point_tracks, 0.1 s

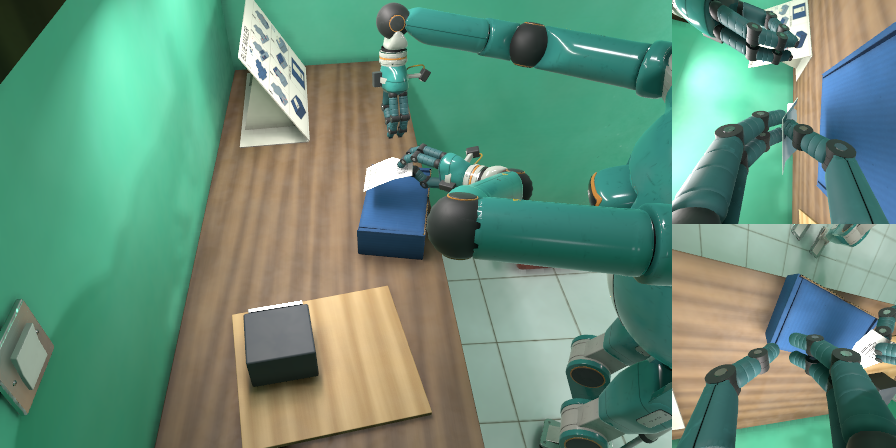R 130 -216 1311, 4 88 47, 26 45 -86, 10, tips 0 -14 145, 12 14 147, -12 13 147. L 149 -126 1206, -75 -26 60, 28 71 65, 0, tips 0 6 144, 12 -5 145, -12 -5 146. Base. Camera 907, -6 -73 -68
0: (392.3, 75.0, 1.255)
1: (390.0, 125.9, 1.324)
2: (394.5, 129.9, 1.298)
3: (0.000, -0.014, 0.145)
4: (0.012, 0.014, 0.147)
5: (-0.012, 0.013, 0.147)
10: (457.0, 174.7, 1.134)
11: (407.4, 166.4, 1.213)
12: (405.5, 159.0, 1.200)
13: (0.000, 0.006, 0.144)
14: (0.012, -0.005, 0.145)
15: (-0.012, -0.005, 0.146)
base: (0.000, 0.000, 0.000)

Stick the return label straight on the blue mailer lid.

0: (392.4, 75.2, 1.255)
1: (390.0, 126.1, 1.324)
2: (394.5, 130.1, 1.299)
3: (0.000, -0.014, 0.146)
4: (0.012, 0.013, 0.147)
10: (461.2, 180.7, 1.161)
11: (412.6, 170.3, 1.239)
12: (411.1, 163.0, 1.226)
13: (0.000, -0.014, 0.132)
14: (0.012, 0.014, 0.135)
15: (-0.012, 0.013, 0.136)
